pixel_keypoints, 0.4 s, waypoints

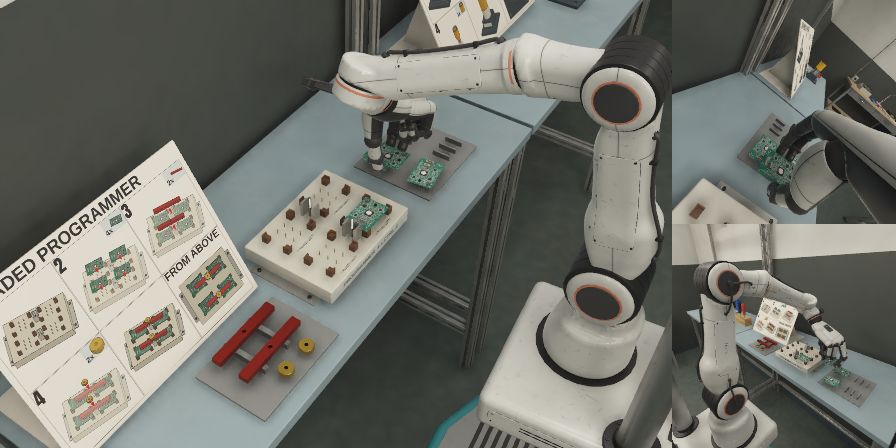R 100 -138 1592, 2 70 72, 52 -62 59, 49, tips 21 30 177, 34 100 178, 9 100 178, -14 58 88, -31 57 79. Base. Camera 1121, 0 -70 -71

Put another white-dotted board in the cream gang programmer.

R536324487533414489534386487t500504499i500498500m500498499r500500500l500500500 B500500500
